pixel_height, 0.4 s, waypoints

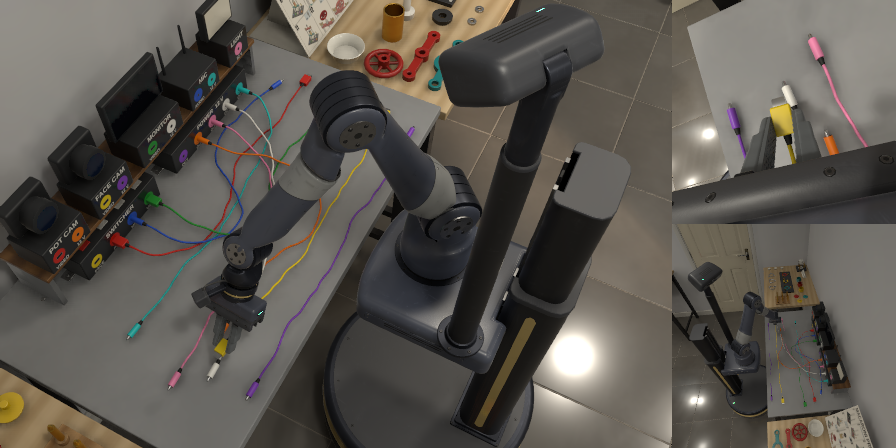R -213 1248 573, -26 87 -42, -85 0 53, 20. Base. Camera 1320, 0 83 56, 100 0 0

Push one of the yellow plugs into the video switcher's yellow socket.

R189311098500552500480 B500500500
